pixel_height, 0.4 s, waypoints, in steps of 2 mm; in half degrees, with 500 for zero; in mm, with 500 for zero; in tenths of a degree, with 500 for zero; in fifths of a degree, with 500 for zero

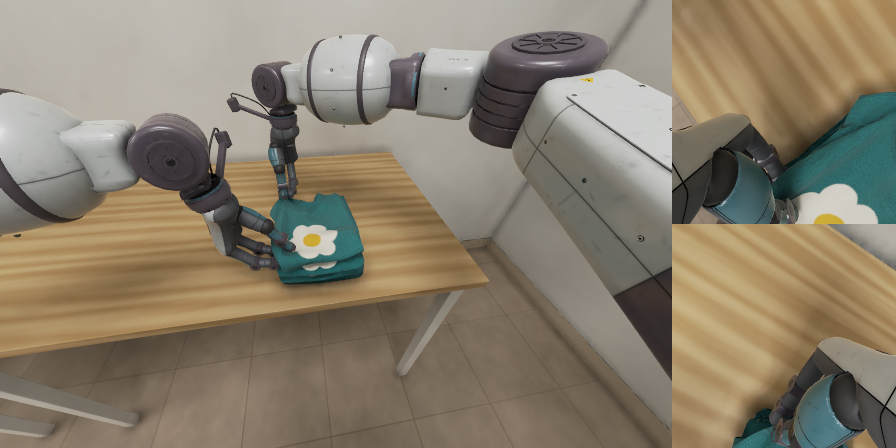R -139 349 515, 6 77 -63, -4 64 77, 0, tips 21 49 153, 31 63 155, 6 53 150. L -110 355 314, 78 62 7, 61 -79 6, 5, tips 22 -45 153, 30 -71 154, 6 -71 155. Base. Head -10 42. Camera 1247, 0 67 74, 100 0 0

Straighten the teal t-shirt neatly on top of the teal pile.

R284192449t505534485i497475488m501497498 L279248448500500500527t499514500i500486500m500486499 B500500500
